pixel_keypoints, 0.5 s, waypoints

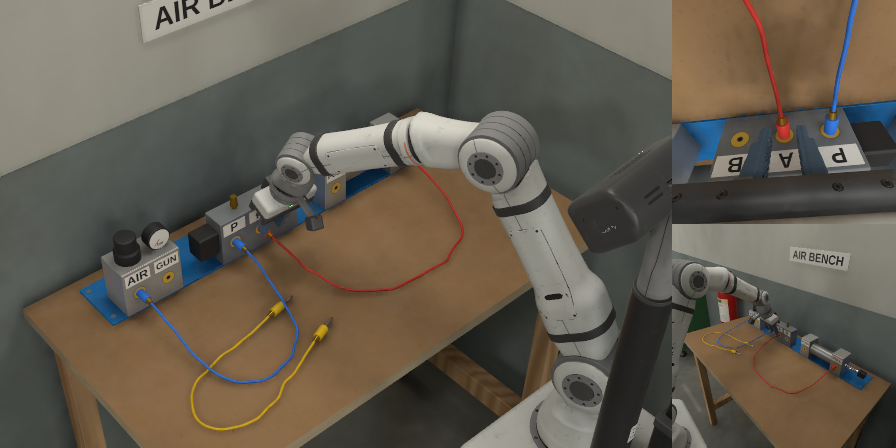R -120 0 1911, -28 49 83, -77 40 -50, 26. Base. Camera 1314, 1 -77 -64

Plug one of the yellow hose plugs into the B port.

R438477457451520459425522469 B500500500
